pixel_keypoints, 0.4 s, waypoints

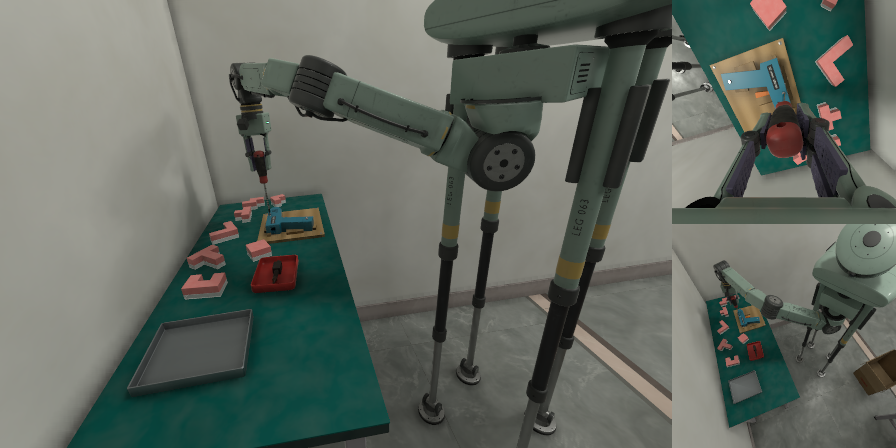R -232 -187 946, 7 91 41, -98 -1 19, 31. Base. Camera 414, -7 -91 -41

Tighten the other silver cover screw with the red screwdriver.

R418353502428414492422411512 B500500500
